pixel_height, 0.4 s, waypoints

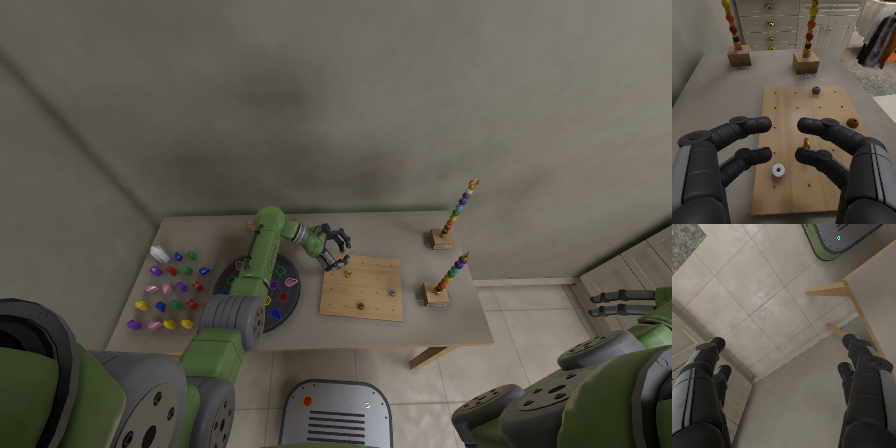R 646 593 156, 0 100 0, -83 0 56, 126, tips 18 -74 147, 18 74 147, -18 74 147, -18 -74 147. L 34 727 402, 84 53 -12, -14 0 -99, 24, tips 18 20 131, 18 -20 130, -18 -20 130, -18 20 131. Base. Camera 812, 0 81 58, 100 0 0

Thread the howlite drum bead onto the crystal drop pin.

R636324219 L344260030500499501501t500500500i500501500m500501500r500500500 B500500500
